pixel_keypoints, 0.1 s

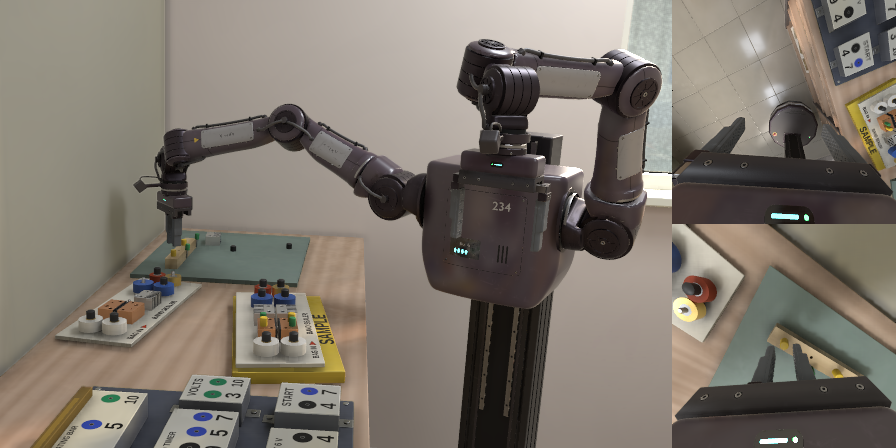R -415 41 1900, -5 98 21, -58 -20 79, 25. L 232 17 1080, -5 97 22, -86 -15 49, 110. Base. Camera 560, 5 -97 -22

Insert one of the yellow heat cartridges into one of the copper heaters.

R338456501342528501335522501 L665393500 B500500500
